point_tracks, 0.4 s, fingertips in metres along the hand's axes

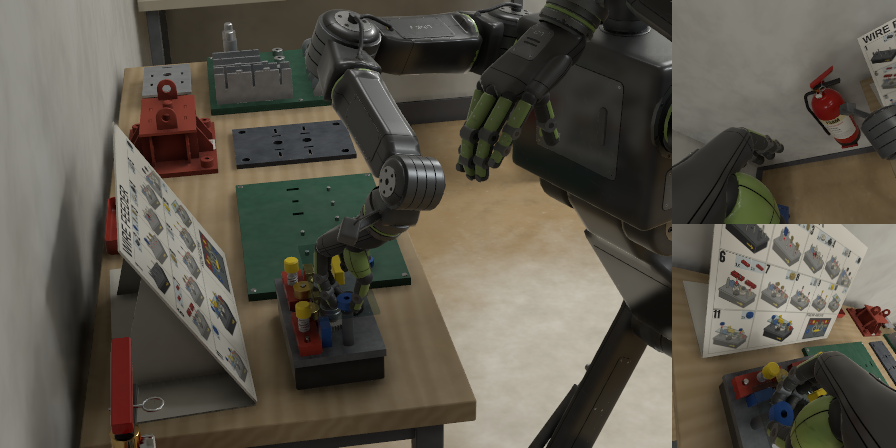R 14 101 1448, 6 88 47, -77 -26 58, 16, tips 16 32 124, 24 62 125, 6 65 125, -9 40 59, -21 40 53. L 188 -81 1166, 4 88 47, 85 -28 45, 96, tips 15 12 123, 21 -106 124, 4 -106 125, -13 -107 122, -28 -104 102. Base. Camera 1766, -4 -88 -47
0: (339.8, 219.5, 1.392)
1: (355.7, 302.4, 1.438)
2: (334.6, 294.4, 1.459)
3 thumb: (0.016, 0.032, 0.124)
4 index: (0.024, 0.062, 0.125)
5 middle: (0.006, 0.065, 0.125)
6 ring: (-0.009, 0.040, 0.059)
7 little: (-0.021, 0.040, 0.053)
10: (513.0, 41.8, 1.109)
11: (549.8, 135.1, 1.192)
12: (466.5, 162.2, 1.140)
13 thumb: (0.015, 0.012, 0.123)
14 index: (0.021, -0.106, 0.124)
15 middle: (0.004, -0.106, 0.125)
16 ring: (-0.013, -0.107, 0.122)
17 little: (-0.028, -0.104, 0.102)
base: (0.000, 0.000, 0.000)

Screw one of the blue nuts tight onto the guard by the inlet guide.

0: (339.3, 218.4, 1.397)
1: (343.8, 302.0, 1.442)
2: (344.5, 293.3, 1.462)
3 thumb: (0.016, 0.044, 0.120)
4 index: (0.023, 0.055, 0.123)
5 middle: (0.006, 0.057, 0.122)
6 ring: (-0.010, 0.041, 0.057)
7 little: (-0.021, 0.041, 0.052)
10: (513.5, 41.6, 1.109)
11: (550.1, 134.8, 1.192)
12: (466.8, 161.8, 1.140)
